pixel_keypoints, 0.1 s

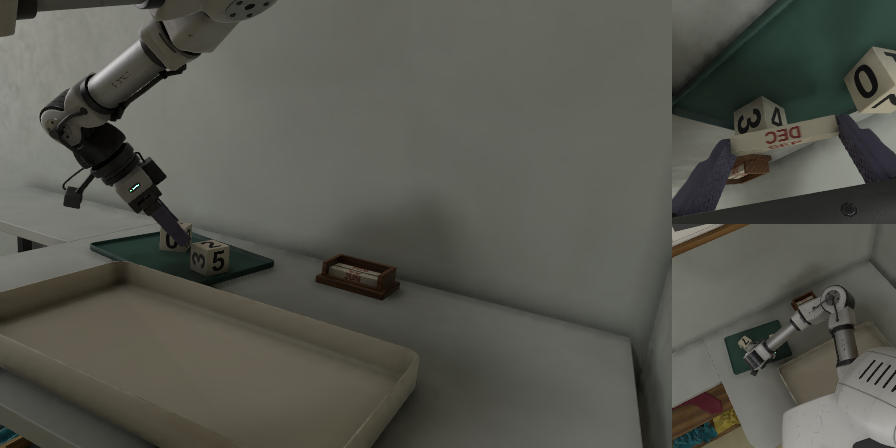R -263 6 853, 49 71 51, -45 -29 84, 89. Base. Camera 299, 10 -97 -23

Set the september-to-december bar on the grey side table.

R325397482360517487354477480 B500500500
